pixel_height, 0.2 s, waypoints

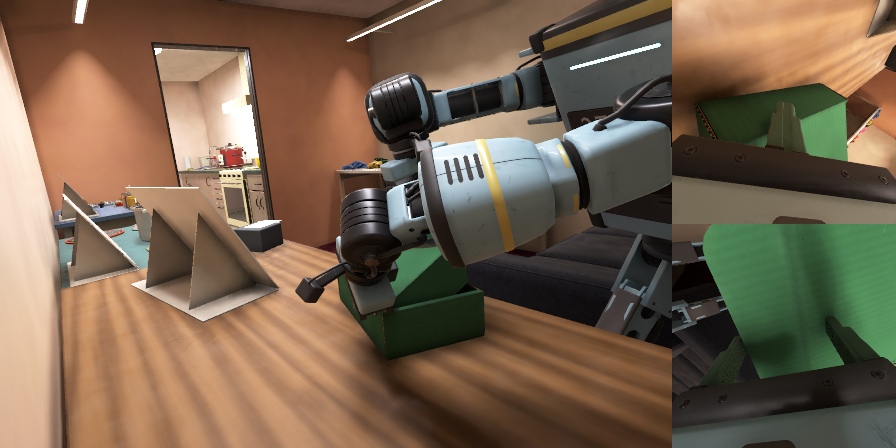R 158 148 672, 26 96 7, -93 27 -26, 96. L 10 251 575, -9 73 68, -23 -68 70, 0. Base. Camera 321, -2 21 98, 99 11 0

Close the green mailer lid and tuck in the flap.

R429218171501501497501 L357297068500500500501 B500500500
